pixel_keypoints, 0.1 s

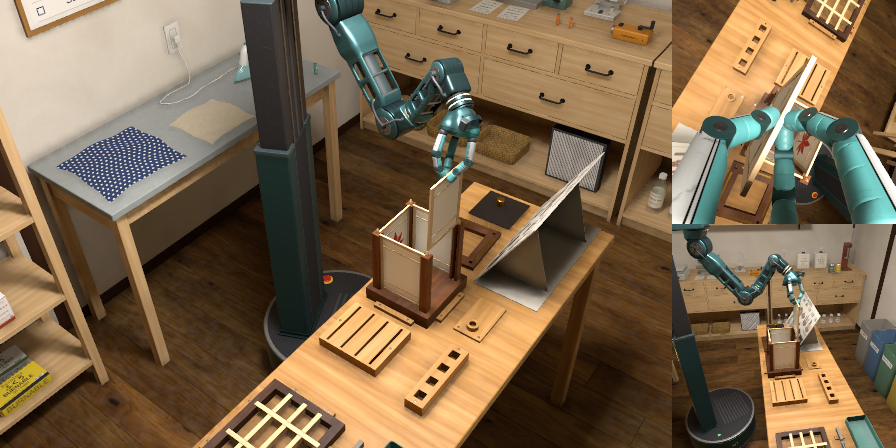R 259 -116 1666, -26 96 14, -80 -29 53, 2, tips 0 -13 153, 7 4 151, -7 4 152. Base. Camera 1407, -5 -77 -63

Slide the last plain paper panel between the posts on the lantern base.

R622353502611429503605426501t500513494i490494493m512492492 B500500500
